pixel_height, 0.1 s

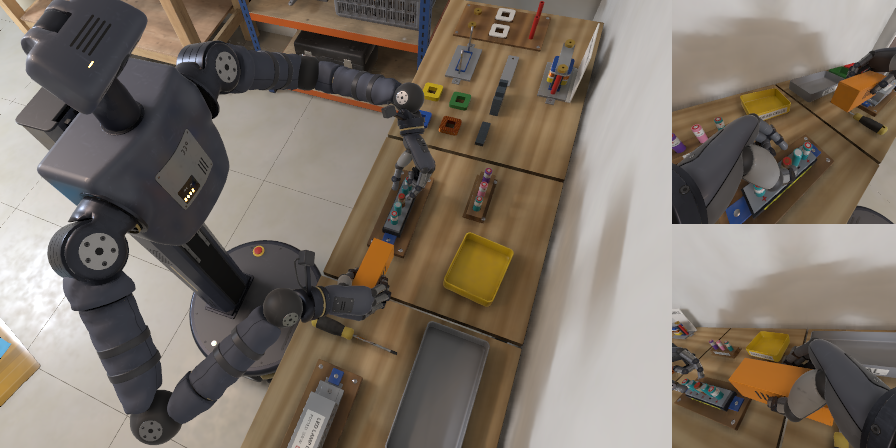R -36 919 370, 30 67 68, 92 0 -40, 41, tips 16 16 124, 20 72 125, 4 71 125, -12 71 122, -27 88 109. L 51 974 619, -47 75 -47, -71 0 70, 15, tips 15 -26 124, 15 -69 126, 6 -43 74, -10 -40 66, -22 -39 60. Base. Camera 1080, -10 87 48, 99 12 0

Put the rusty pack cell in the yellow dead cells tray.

R369276161500500500485t501549480i500472490m500485495r501493498l500501500 L402193087500500500493t500496500i500506500m500500500r500500499l501500499 B500500500
